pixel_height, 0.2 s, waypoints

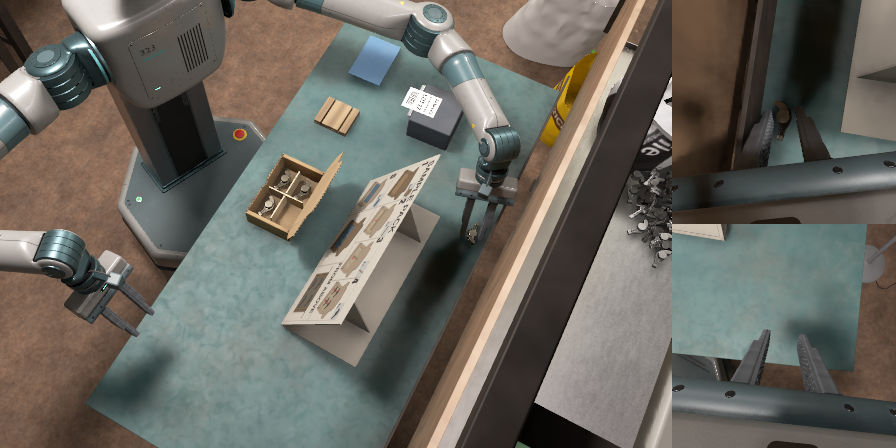R -393 1388 414, 33 93 -19, -50 0 -87, 40. L 330 1519 670, -8 93 -36, -98 0 22, 32. Base. Camera 1539, 0 91 41, 100 -1 0

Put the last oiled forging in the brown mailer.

R138319151500499501500 L472231021500500500480 B500500500
